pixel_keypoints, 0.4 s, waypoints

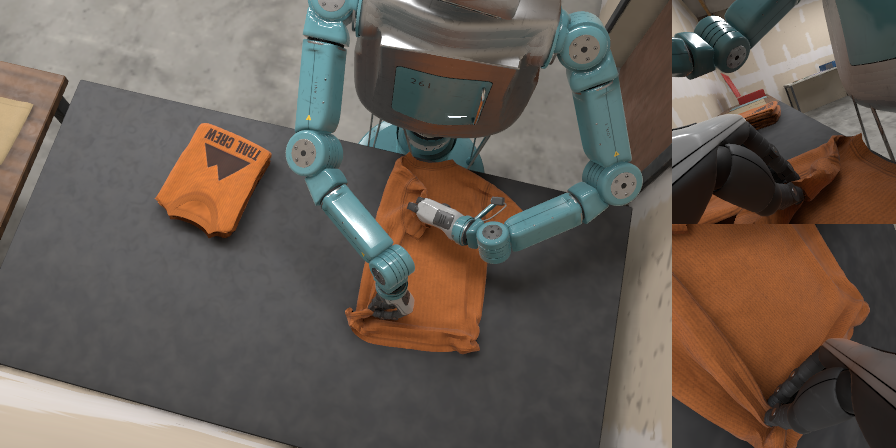R 92 187 1517, -54 36 76, 81 45 36, 0, tips 15 38 126, 20 51 126, 5 49 126. L 197 -47 1581, -22 -21 95, 91 30 27, 0, tips 14 -36 125, 20 -50 125, 4 -49 126. Base. Camera 1528, -2 -31 -95

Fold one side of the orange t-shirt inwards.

R575600499539621498546627498t502522492i499488495m500493496 L601483500586469500579465500t503481493i500513494m500506497 B500500500
